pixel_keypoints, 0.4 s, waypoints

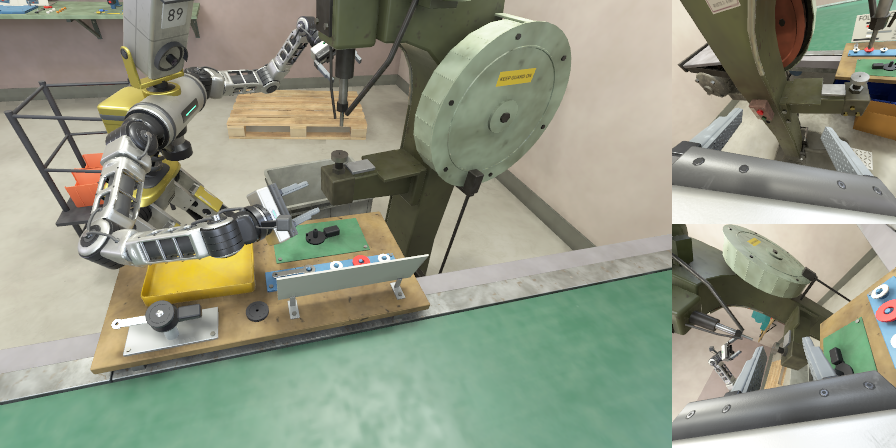R -62 -54 745, 66 -37 65, 39 91 12, 51. L 30 -531 1178, 62 77 -12, -78 61 -12, 110. Base. Camera 1426, 4 -76 -65

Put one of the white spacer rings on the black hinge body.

R440483501478466537485511505 L486231500 B500500500
